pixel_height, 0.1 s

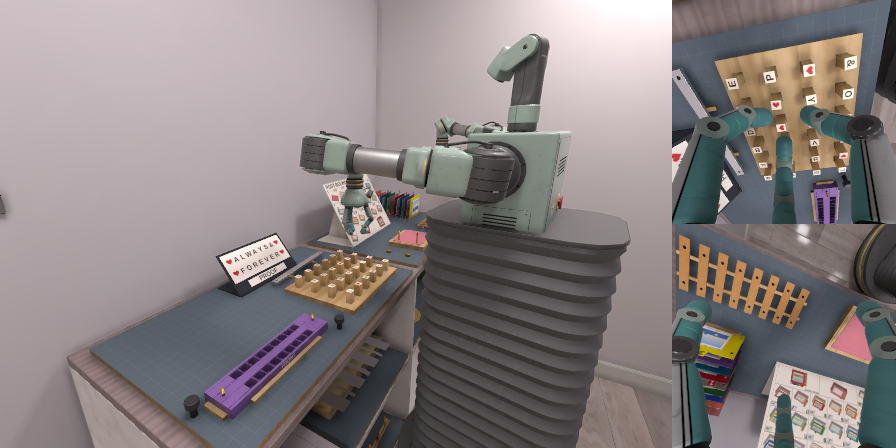R 514 213 1547, 0 100 0, -64 0 -76, 142, tips 0 -82 147, 71 41 147, -71 41 147. L 60 325 1032, 0 100 0, 98 0 -20, 31, tips 0 27 146, 19 -11 145, -19 -11 146. Base. Camera 492, -1 28 96, 100 2 0

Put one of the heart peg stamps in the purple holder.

R439175279t500500500i500500500m500500500 L350239133501523499490t500500501i504498501m496497501 B500500500
